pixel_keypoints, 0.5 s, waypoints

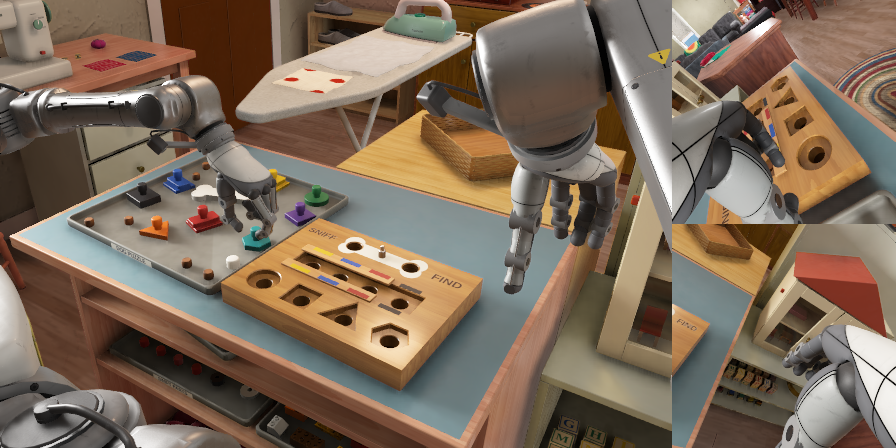R 200 27 595, -1 87 50, 71 -34 61, 104, tips 9 -10 133, 25 112 135, 7 113 135, -11 113 131. L -143 15 1002, 4 88 48, -83 -24 51, 18, tips 16 -27 122, 17 -75 124, 7 -47 80, -11 -44 71. Camera 611, 1 -87 -50

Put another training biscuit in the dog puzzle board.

R725368500667576500731506500 L341419539344511537361520534t500500500i500500500m500500500r500500499
